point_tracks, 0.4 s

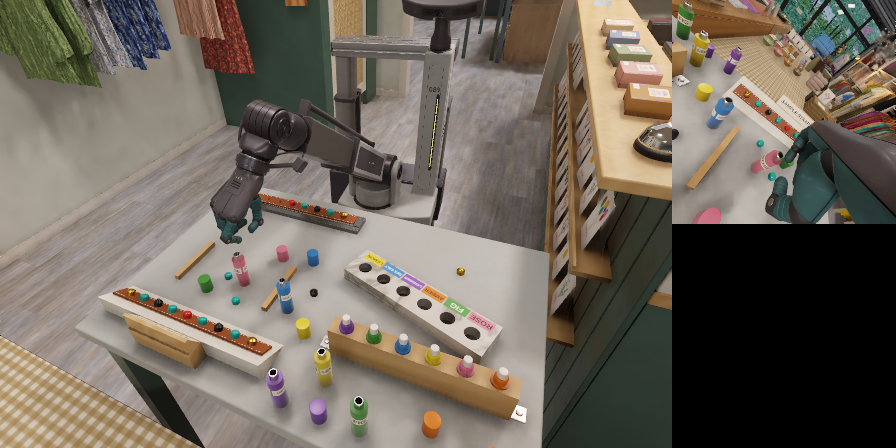R -182 28 762, -3 75 67, -54 55 -64, 7, tips 17 29 104, 18 67 105, 6 36 87, -9 31 78, -18 32 70. Base. Camera 581, -5 -78 -62
0: (235.6, 188.3, 0.682)
1: (248.7, 232.9, 0.770)
2: (239.2, 240.7, 0.753)
3: (0.017, 0.029, 0.104)
4: (0.018, 0.067, 0.105)
5: (0.006, 0.036, 0.087)
6: (-0.009, 0.031, 0.078)
7: (-0.018, 0.032, 0.070)
base: (0.000, 0.000, 0.000)

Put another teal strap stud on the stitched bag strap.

0: (209.5, 221.1, 0.638)
1: (231.4, 267.1, 0.721)
2: (220.4, 276.0, 0.704)
5: (0.006, 0.037, 0.087)
6: (-0.009, 0.031, 0.077)
